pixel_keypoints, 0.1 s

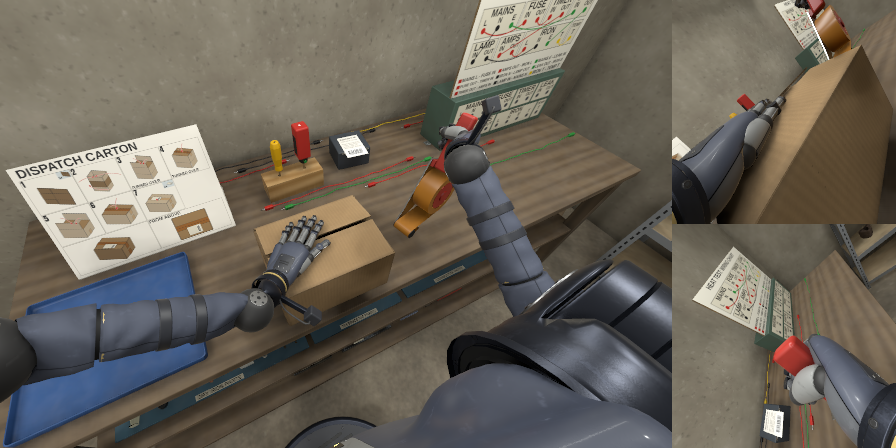R 253 -234 704, -39 -59 71, 89 -4 45, 0, tips 12 56 103, 20 35 74, 5 35 73, -8 28 72, -15 23 78. L -70 93 717, 16 20 97, -29 95 -15, 31, tips 57 -103 75, 26 -145 94, 4 -153 102, -18 -145 97, -41 -122 86. Base. Head -31 50. Camera 708, 0 -64 -77

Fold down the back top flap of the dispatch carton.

R633396523605360527611363524t506522482i500501496m500499497r498500494l507499495 L455559520467578517472551516t501502502i498504505m500501501r500501501l501499499 B500500500 E501500
